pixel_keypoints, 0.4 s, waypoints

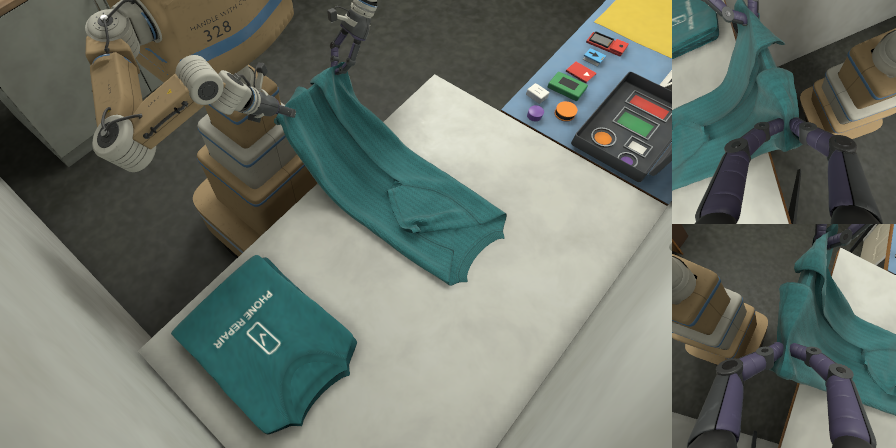R -129 -273 1274, 40 -3 92, 89 25 -38, 3, tips 0 -7 143, 0 12 143. L 3 -397 1332, -39 76 53, -49 -65 58, 2, tips 0 14 145, 0 -6 146. Base. Camera 1163, -6 -49 -87

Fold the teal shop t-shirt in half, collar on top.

R418302472442316474448318476t500521488i500470483 L519181475498249474501253477t500474486i500536475 B500500500
